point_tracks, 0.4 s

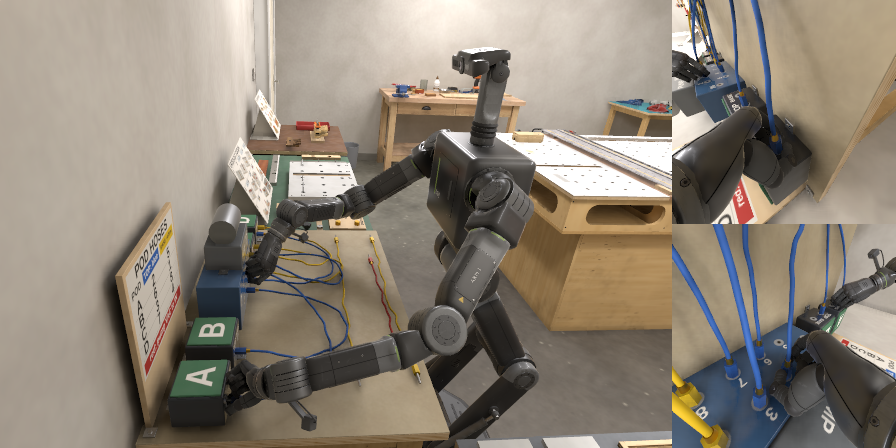R -262 144 1261, -85 47 23, 24 74 -63, 0, tips 25 38 103, 18 60 107, 7 45 62, -11 43 56, -22 42 51. L -238 382 924, -85 52 10, -1 16 -99, 0, tips 25 -43 104, 20 -50 105, 7 -45 63, -10 -44 55, -22 -42 51. Base. Camera 784, 5 -90 -43
0: (278.5, 254.1, 1.233)
1: (244.0, 270.1, 1.267)
2: (244.7, 275.7, 1.255)
3: (0.025, 0.038, 0.103)
4: (0.018, 0.060, 0.107)
5: (0.007, 0.045, 0.062)
6: (-0.011, 0.043, 0.056)
7: (-0.022, 0.042, 0.051)
10: (270.0, 375.9, 0.912)
11: (221.5, 406.3, 0.914)
12: (224.0, 400.9, 0.934)
13: (0.025, -0.043, 0.104)
14: (0.020, -0.050, 0.105)
15: (0.007, -0.045, 0.063)
16: (-0.010, -0.044, 0.055)
17: (-0.022, -0.042, 0.051)
base: (0.000, 0.000, 0.000)

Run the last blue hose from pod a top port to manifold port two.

0: (278.0, 253.4, 1.234)
1: (243.7, 269.2, 1.270)
2: (244.3, 274.8, 1.257)
3: (0.025, 0.037, 0.103)
4: (0.019, 0.060, 0.108)
6: (-0.010, 0.043, 0.055)
10: (268.6, 374.4, 0.912)
11: (220.2, 404.9, 0.913)
12: (222.7, 399.6, 0.933)
13: (0.020, -0.034, 0.106)
14: (0.019, -0.060, 0.107)
15: (0.007, -0.044, 0.071)
16: (-0.010, -0.041, 0.061)
17: (-0.021, -0.040, 0.058)
